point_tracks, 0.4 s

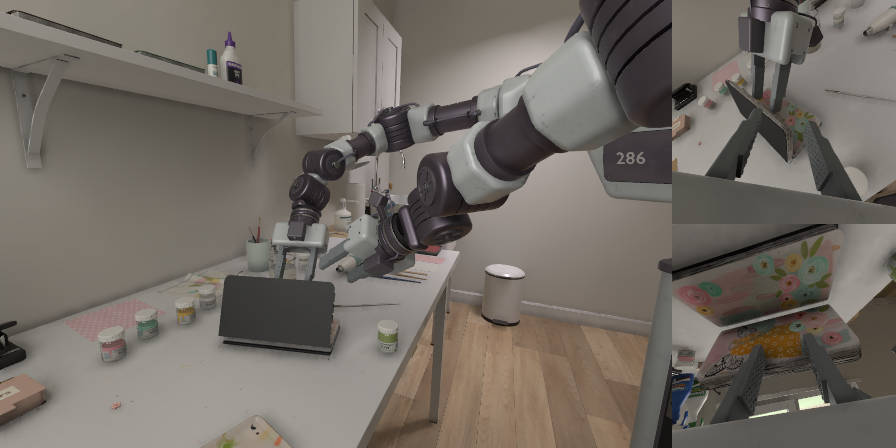R -87 127 630, -12 87 -49, 98 4 -18, 50. L 1 84 592, -61 44 66, 79 44 43, 54. Camera 339, 0 -98 -18
0: (300.8, 234.1, 0.688)
1: (273.1, 287.5, 0.636)
2: (307.7, 290.0, 0.624)
10: (382.2, 243.3, 0.512)
11: (351.4, 277.0, 0.608)
12: (319.3, 261.4, 0.576)

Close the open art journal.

0: (305.7, 241.5, 0.726)
1: (280.0, 292.5, 0.674)
2: (312.7, 295.0, 0.662)
10: (382.0, 226.5, 0.476)
11: (349.4, 265.2, 0.572)
12: (315.1, 248.0, 0.540)
